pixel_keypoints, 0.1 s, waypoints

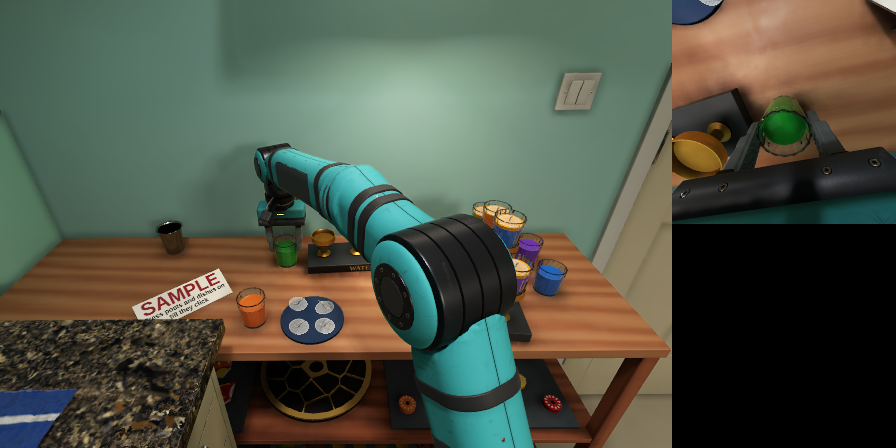R -129 55 969, 2 85 53, -100 2 1, 58. Base. Camera 609, -2 -85 -53

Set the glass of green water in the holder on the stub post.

R443452482462516484434516483 B501500500
